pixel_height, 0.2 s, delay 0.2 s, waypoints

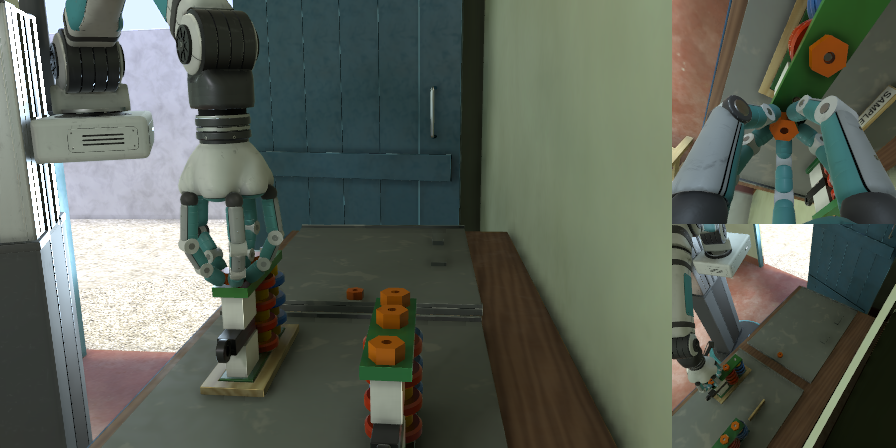R -125 205 695, 0 100 0, 81 0 -59, 23, tips 0 -19 146, 19 -7 146, 12 16 146, -11 16 146, -18 -6 146. Base. Camera 358, -1 22 98, 100 3 0

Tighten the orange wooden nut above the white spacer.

R232270152500597500486t500507496i490507494m494488494r505492495l512503494 B500501500
